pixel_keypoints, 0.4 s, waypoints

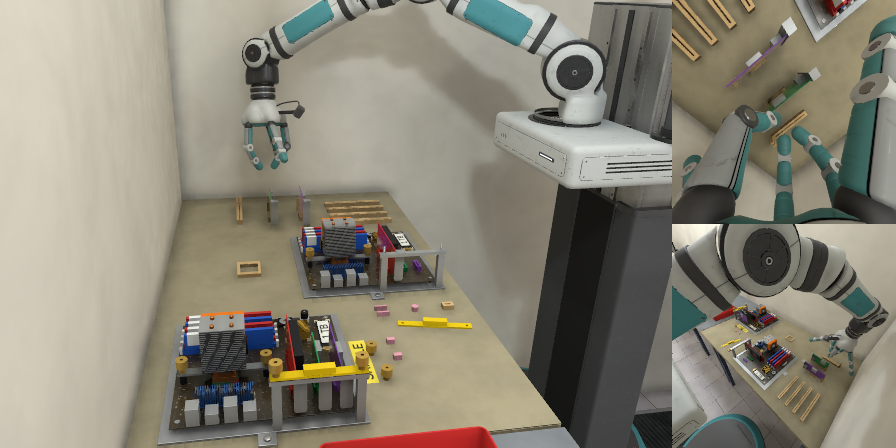R -167 -144 1402, 3 99 14, -99 5 -15, 20, tips 0 -18 146, 113 -36 129, 11 15 147, -10 15 146, -113 -37 129. Base. Camera 1332, 1 -93 -38

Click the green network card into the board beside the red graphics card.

R429360509441433509421435508t500500500i500500500m500500499r500500500l499500500
